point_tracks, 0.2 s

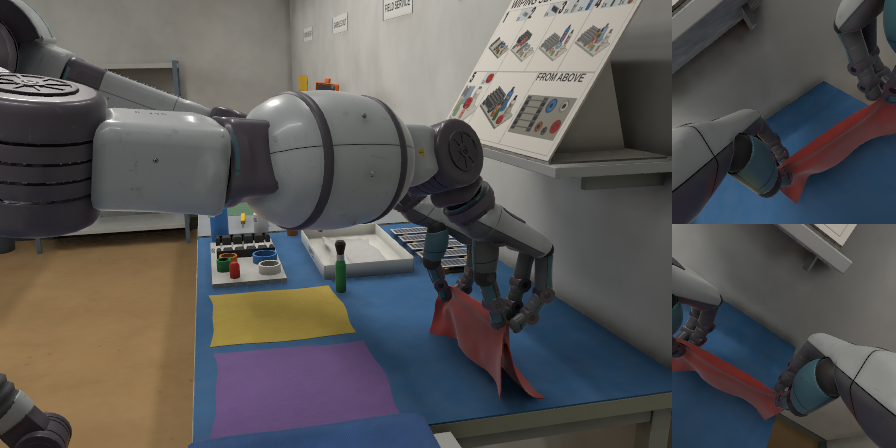R 234 123 842, 1 97 25, 98 -7 20, 0, tips 21 47 154, 30 66 156, 6 64 155. L 195 112 1031, 2 97 25, -98 7 -19, 0, tips 21 -46 152, 29 -66 154, 6 -67 154. Base. Camera 455, -2 -97 -25
0: (511.6, 228.0, 0.811)
1: (499.7, 313.6, 0.840)
2: (513.2, 312.3, 0.844)
3: (0.021, 0.047, 0.154)
4: (0.030, 0.066, 0.156)
5: (0.006, 0.064, 0.155)
10: (453.7, 220.5, 1.002)
11: (446.0, 290.6, 1.029)
12: (457.3, 289.5, 1.033)
13: (0.021, -0.046, 0.152)
14: (0.029, -0.066, 0.154)
15: (0.006, -0.067, 0.154)
base: (0.000, 0.000, 0.000)

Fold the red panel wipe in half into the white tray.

0: (509.8, 223.8, 0.809)
1: (497.9, 309.8, 0.837)
2: (511.5, 308.5, 0.841)
3: (0.022, 0.059, 0.150)
4: (0.030, 0.057, 0.152)
5: (0.006, 0.060, 0.153)
10: (451.5, 209.7, 1.000)
11: (443.6, 280.2, 1.028)
12: (455.0, 279.3, 1.031)
13: (0.022, -0.053, 0.150)
14: (0.029, -0.061, 0.153)
15: (0.006, -0.066, 0.153)
